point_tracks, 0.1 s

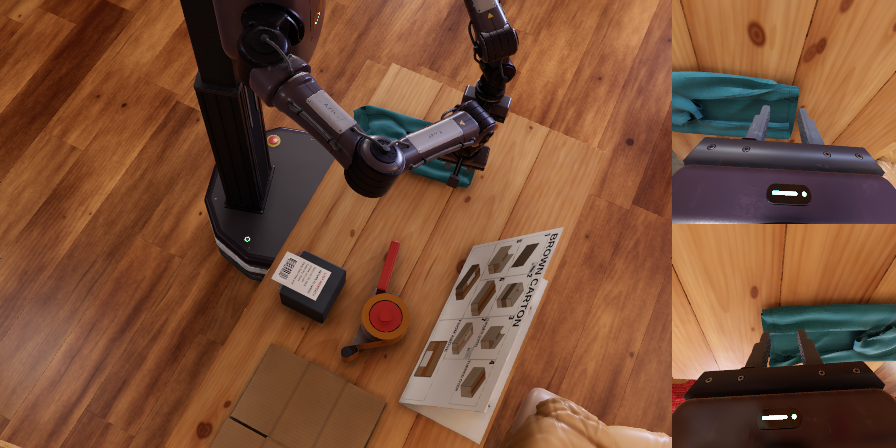R 299 -141 1777, 6 22 97, -96 -25 12, 39. L 349 -229 1824, -8 60 79, 94 31 -14, 40. Base. Camera 1624, 0 -42 -91
0: (463.5, 149.0, 1.660)
1: (469.8, 167.9, 1.773)
2: (446.1, 162.0, 1.780)
10: (486.8, 95.5, 1.729)
11: (486.6, 134.7, 1.820)
12: (463.5, 127.7, 1.828)
base: (0.000, 0.000, 0.000)

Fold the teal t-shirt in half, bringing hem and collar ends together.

0: (465.6, 151.4, 1.668)
1: (472.2, 170.3, 1.781)
2: (448.9, 163.3, 1.789)
10: (486.3, 96.3, 1.732)
11: (486.1, 135.4, 1.823)
12: (463.0, 128.4, 1.831)
